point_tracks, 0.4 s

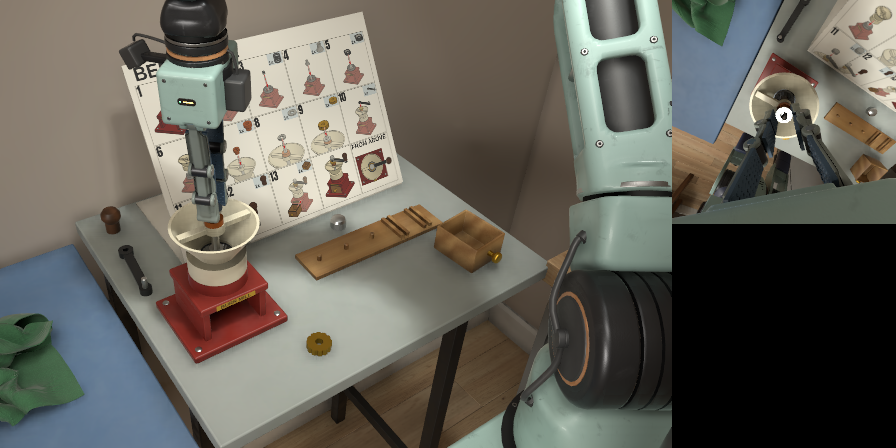R -149 -32 801, -4 78 62, 14 -61 78, 24. Base. Camera 679, 5 -78 -62
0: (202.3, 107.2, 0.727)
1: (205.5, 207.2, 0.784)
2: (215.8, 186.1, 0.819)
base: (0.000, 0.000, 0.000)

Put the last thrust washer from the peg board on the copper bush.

0: (203.4, 114.8, 0.733)
1: (206.6, 213.0, 0.791)
2: (216.4, 192.7, 0.824)
